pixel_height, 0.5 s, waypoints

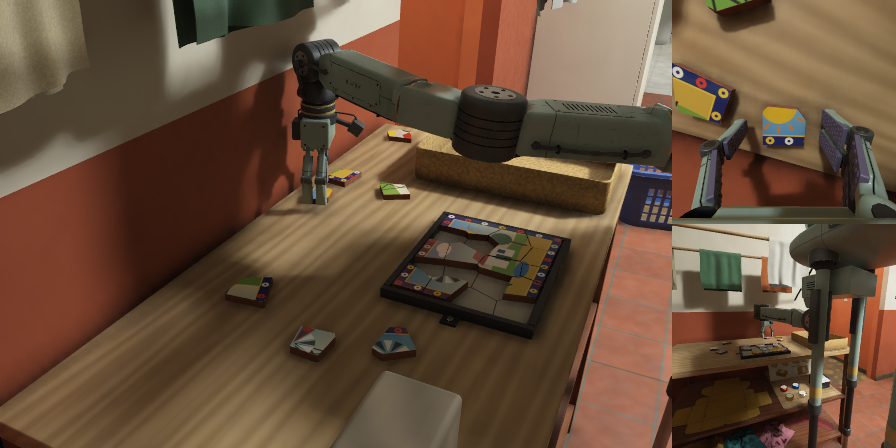R -32 536 1165, 0 100 0, -15 0 -99, 87. Base. Camera 560, 0 47 88, 100 0 0

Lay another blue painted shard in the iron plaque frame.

R318186024500500500461 B500501500
